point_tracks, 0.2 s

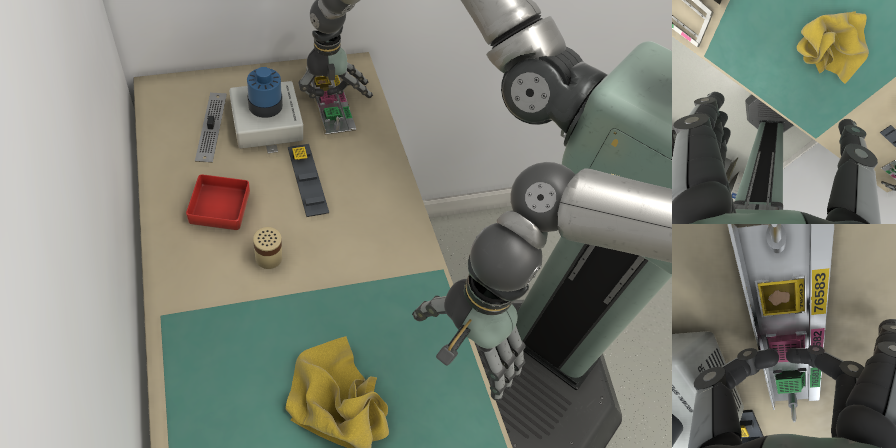R -23 -309 1554, -3 57 82, 98 -15 14, 7, tips 0 -15 126, 23 101 131, 0 10 127, -23 100 131. L 179 171 904, -4 58 81, -74 -56 36, 126, tips 0 76 145, 23 -74 147, 0 -74 147, -23 -74 147. Base. Camera 1101, 4 -58 -81
0: (326.1, 55.7, 1.456)
1: (319.9, 95.5, 1.553)
2: (330.7, 94.1, 1.556)
3: (0.000, -0.015, 0.126)
4: (0.023, 0.101, 0.131)
5: (0.000, 0.010, 0.127)
6: (-0.023, 0.100, 0.131)
10: (481.7, 304.1, 0.806)
11: (421.1, 312.9, 0.930)
12: (505.9, 378.8, 0.877)
13: (0.000, 0.076, 0.145)
14: (0.023, -0.074, 0.147)
15: (0.000, -0.074, 0.147)
16: (-0.023, -0.074, 0.147)
base: (0.000, 0.000, 0.000)

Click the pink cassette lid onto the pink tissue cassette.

0: (326.2, 60.6, 1.467)
1: (320.9, 99.9, 1.564)
2: (331.0, 98.5, 1.567)
3: (0.000, -0.014, 0.128)
4: (0.023, 0.095, 0.136)
5: (0.000, 0.008, 0.129)
6: (-0.023, 0.094, 0.136)
10: (480.4, 303.1, 0.807)
11: (420.1, 312.1, 0.931)
12: (504.8, 377.9, 0.878)
base: (0.000, 0.000, -0.001)
